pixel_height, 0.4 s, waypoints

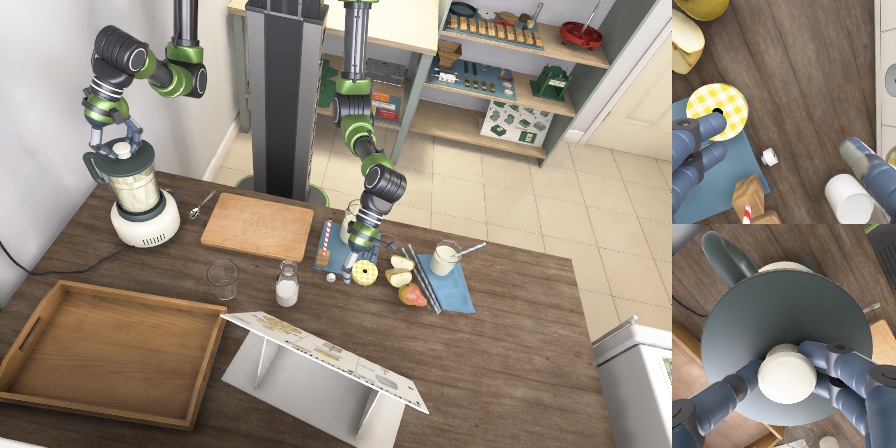R -424 711 744, 0 100 0, 63 0 78, 22, tips 0 -20 144, 12 18 145, -12 20 145. L 167 873 564, 5 98 -17, -59 -11 -80, 83, tips 0 51 146, 12 -49 146, -12 -49 147. Base. Camera 1010, 10 78 62, 99 -12 0

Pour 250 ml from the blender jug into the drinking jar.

R120149298500500500485t500532483i500476490m500475490 L369262088517460510501t500500500i500500500m500499500 B500500500
